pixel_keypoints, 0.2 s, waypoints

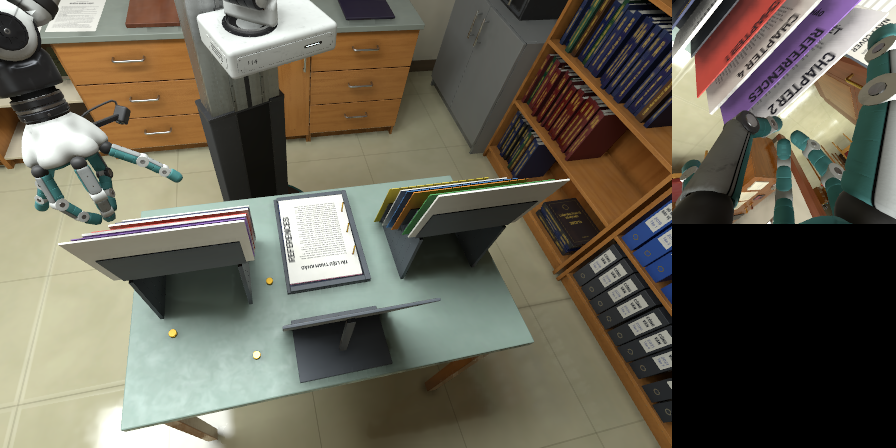R -365 -23 583, 17 82 54, 12 53 -84, 18, tips 0 -17 146, 112 -36 129, 10 13 147, -10 14 147, -113 -37 129. Base. Camera 978, 8 -57 -82

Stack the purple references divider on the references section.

R236383545281476539272494541t500500500i500500501m500500500r500500500l500500500 B500500500
